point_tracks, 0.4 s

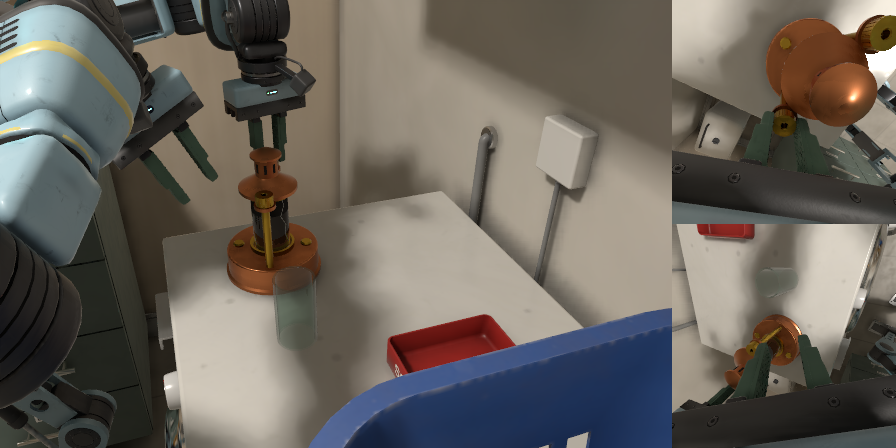R -166 -49 652, 38 67 63, -71 65 -27, 32. L -104 -107 870, 1 85 52, -84 29 -46, 24. Base. Camera 537, -1 -85 -52
0: (128.6, 96.4, 0.576)
1: (209.2, 166.6, 0.658)
2: (174.8, 194.7, 0.645)
10: (262.7, 77.8, 0.808)
11: (255.8, 157.4, 0.860)
12: (280.9, 150.8, 0.880)
base: (0.000, 0.000, 0.000)

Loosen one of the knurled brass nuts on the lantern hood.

0: (128.8, 96.5, 0.575)
1: (209.4, 166.7, 0.658)
2: (175.0, 194.8, 0.644)
10: (263.3, 78.6, 0.808)
11: (267.5, 159.2, 0.857)
12: (270.5, 150.3, 0.884)
